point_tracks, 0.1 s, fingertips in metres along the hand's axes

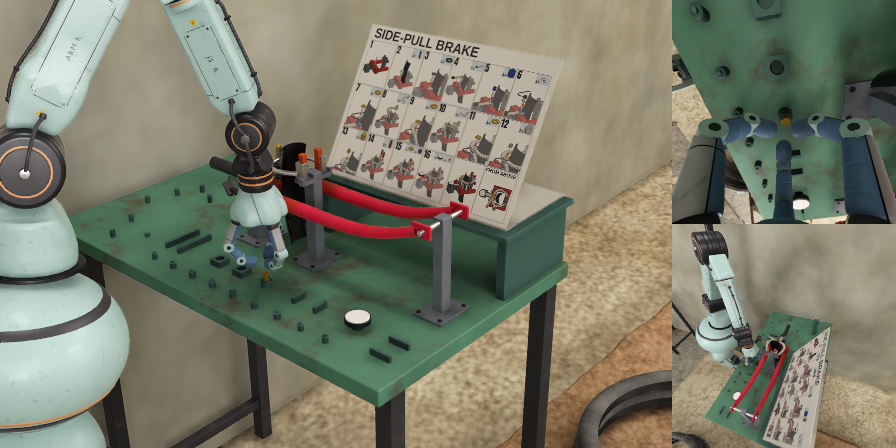R -125 68 1671, 5 88 47, 99 -11 10, 18, tips 0 -17 133, 15 8 133, -15 8 132. Base. Camera 826, -3 -90 -43
0: (257.0, 200.5, 1.615)
1: (252.0, 263.8, 1.669)
2: (273.7, 261.4, 1.673)
3 thumb: (0.000, -0.017, 0.133)
4 index: (0.015, 0.008, 0.133)
5 middle: (-0.015, 0.008, 0.132)
base: (0.000, 0.000, 0.000)

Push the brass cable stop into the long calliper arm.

0: (256.3, 202.5, 1.618)
1: (252.7, 264.4, 1.676)
2: (274.4, 264.6, 1.670)
4 index: (0.014, 0.008, 0.132)
